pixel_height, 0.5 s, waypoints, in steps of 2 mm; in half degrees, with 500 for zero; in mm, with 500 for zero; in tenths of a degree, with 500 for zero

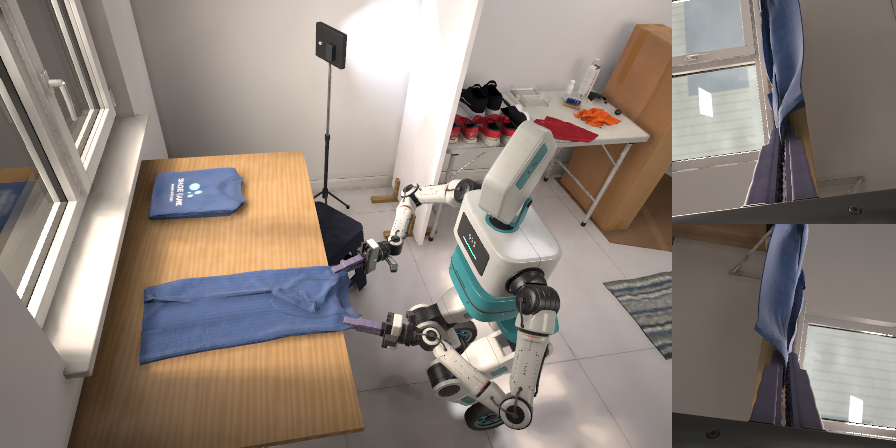R 56 1186 1036, -85 0 -53, 0 -100 0, 5. L 92 1185 826, -98 0 21, 0 100 0, 4. Base. Camera 1951, 3 68 73, 100 -5 0

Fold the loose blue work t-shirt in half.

R335262403500500500495 L347314403500500500496
